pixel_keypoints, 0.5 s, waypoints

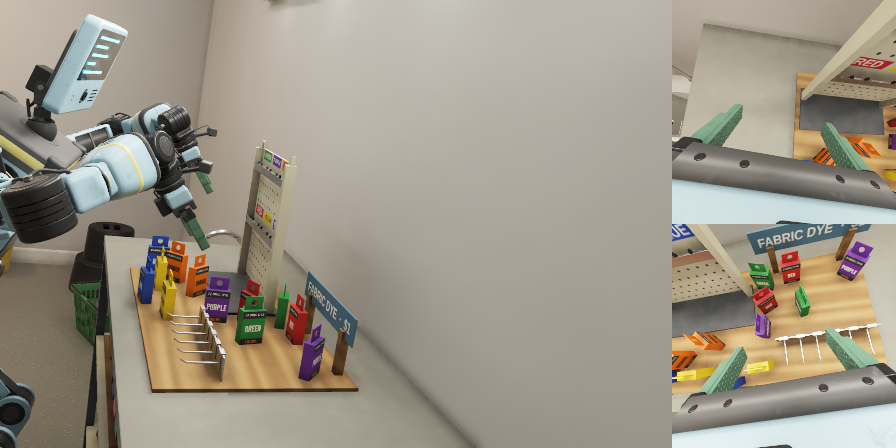R -300 27 1407, 36 85 39, 40 23 -89, 110. L -378 -113 1913, 40 87 30, 23 23 -95, 110. Base. Camera 1420, 17 -97 -19

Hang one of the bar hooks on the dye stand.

R337443510360502509369525507 L353387500 B500500500
